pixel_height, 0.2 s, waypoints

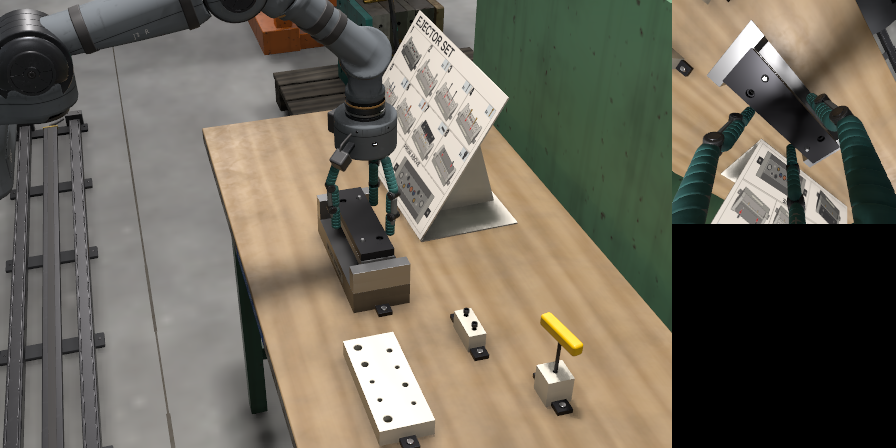R 31 865 1295, 1 100 1, -97 1 -26, 91. Base. Camera 966, -1 56 83, 100 2 0

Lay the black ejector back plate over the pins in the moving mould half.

R365216100500500501503 B500499500
